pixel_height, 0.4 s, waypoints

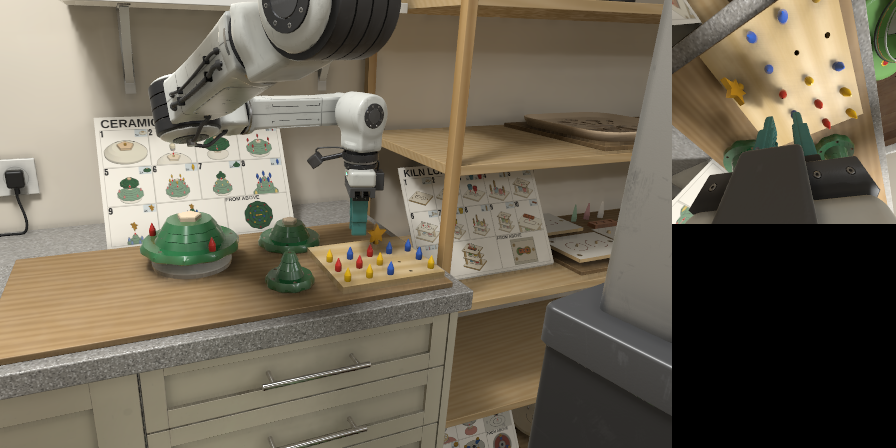R 52 360 1002, 0 100 0, 8 0 -100, 25. Base. Camera 450, 1 34 94, 100 -2 0

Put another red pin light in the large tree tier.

R372231078500498499500 B500500500
